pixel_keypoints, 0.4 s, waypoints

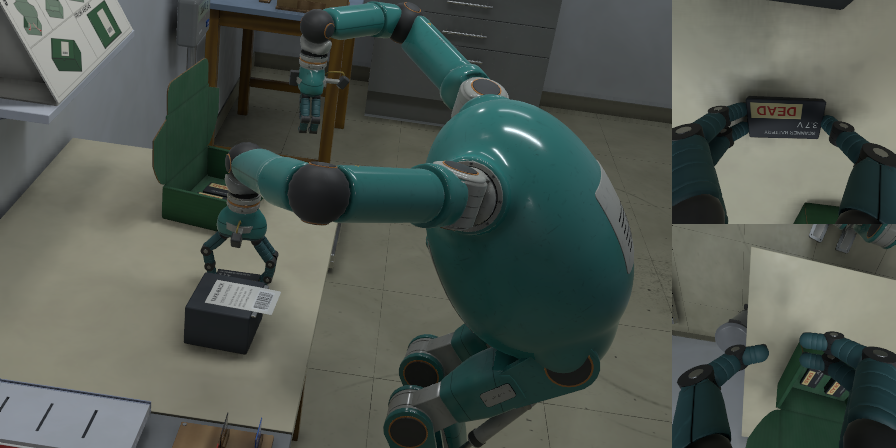R -69 -212 2185, -13 88 46, 14 48 -87, 30, tips 0 -24 130, 12 23 131, -12 23 131. L -183 98 1836, -11 88 47, -99 -15 5, 78, tips 0 49 144, 12 -46 144, -12 -46 143. Base. Camera 972, 11 -88 -46

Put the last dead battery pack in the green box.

R474281500467351499469362501t500500500i500500500m500500501 L406486497380565497423576498t500485501i500508503m500511503 B500500500
